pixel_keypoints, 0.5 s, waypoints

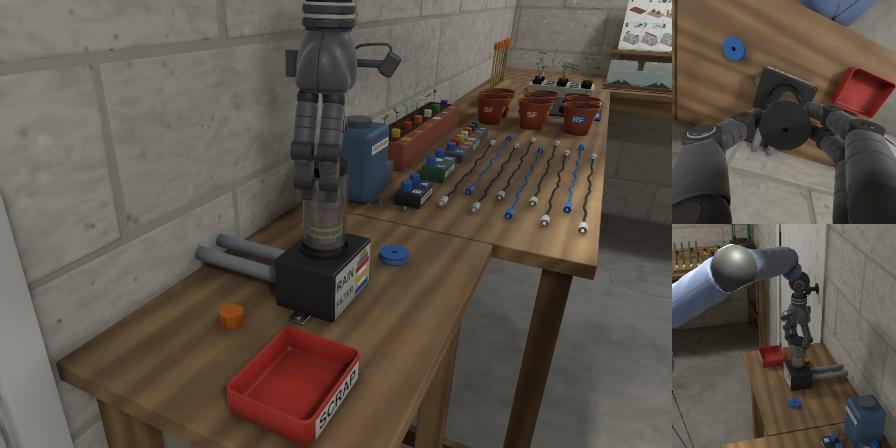R -14 -63 647, -3 91 42, -17 41 -89, 50, tips 0 -37 176, 15 36 178, -15 35 178. Camera 398, 2 -91 -42

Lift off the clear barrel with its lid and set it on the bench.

R492136423495288423486299439t500512497i500490498m500491498
